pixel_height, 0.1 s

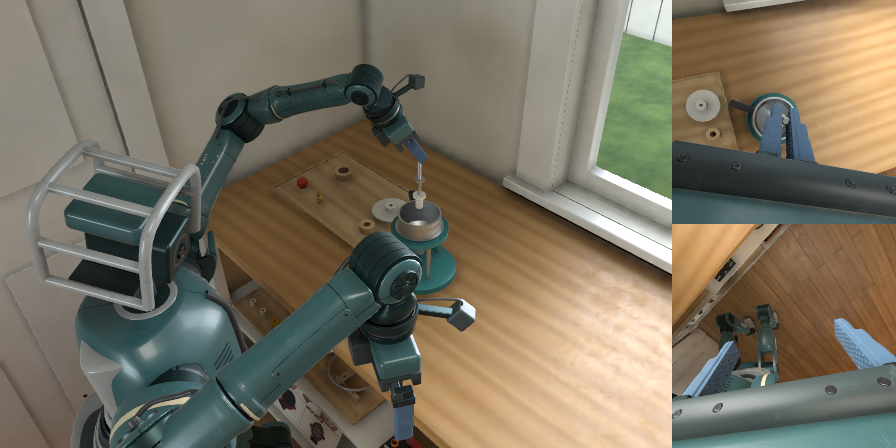R 17 687 516, 0 100 0, 21 0 -98, 110. L 116 758 1149, 51 85 12, 23 0 -97, 7. Base. Camera 1079, -5 63 78, 100 7 0

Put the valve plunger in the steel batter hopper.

R389389391 L419160304500500500493
